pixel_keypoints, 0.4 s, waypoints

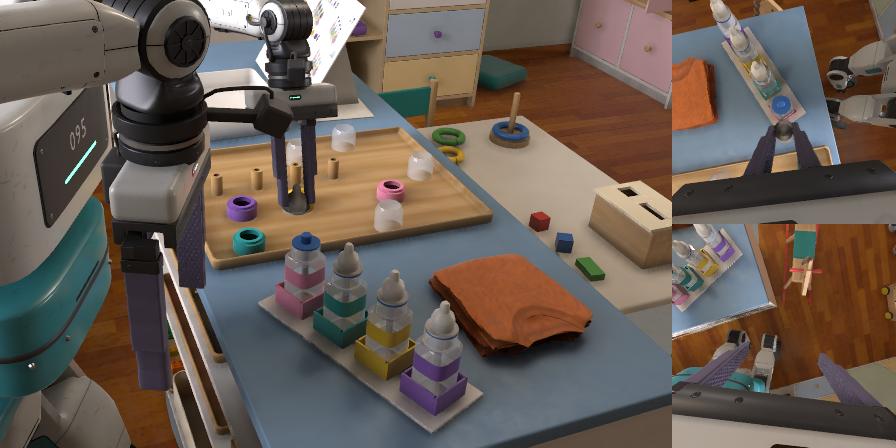R -140 84 690, -5 85 52, -6 52 -85, 128. L -60 -42 1203, 4 97 26, -95 12 -30, 30. Base. Camera 760, 5 -85 -52

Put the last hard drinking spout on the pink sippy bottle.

L457345492456464495468463488 B500500500
